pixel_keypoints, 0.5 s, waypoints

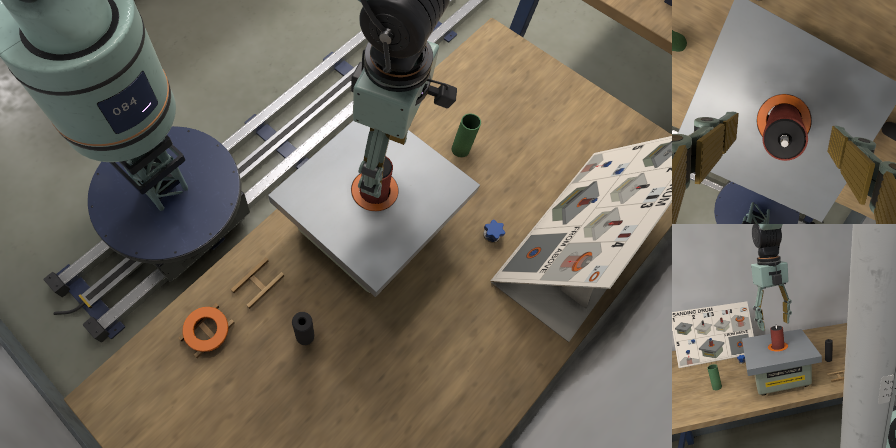R 85 -112 962, 1 42 91, -42 82 -38, 106. Camera 1113, 0 -42 -91

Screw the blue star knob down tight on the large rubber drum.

R622332465616366462598427477
